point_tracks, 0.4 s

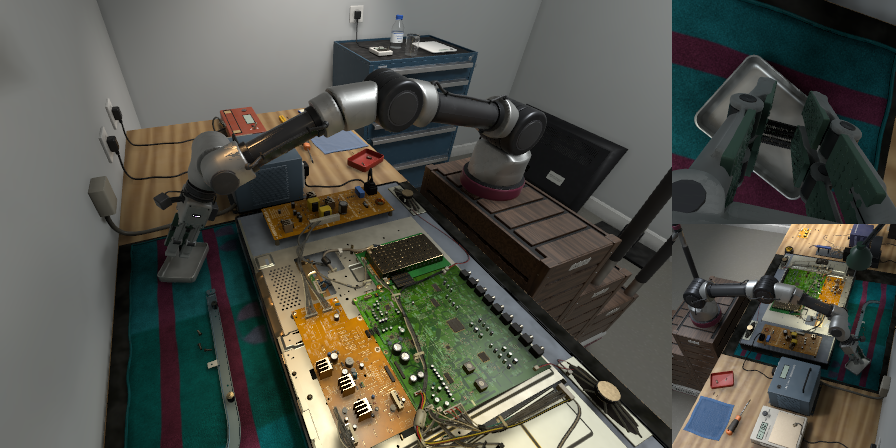R -369 50 805, -48 78 40, -39 -60 70, 24. Camera 1430, 3 -77 -64
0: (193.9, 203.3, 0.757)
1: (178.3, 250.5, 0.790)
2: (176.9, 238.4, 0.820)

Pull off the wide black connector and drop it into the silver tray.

0: (194.1, 203.8, 0.755)
1: (178.2, 249.1, 0.793)
2: (177.2, 240.8, 0.814)
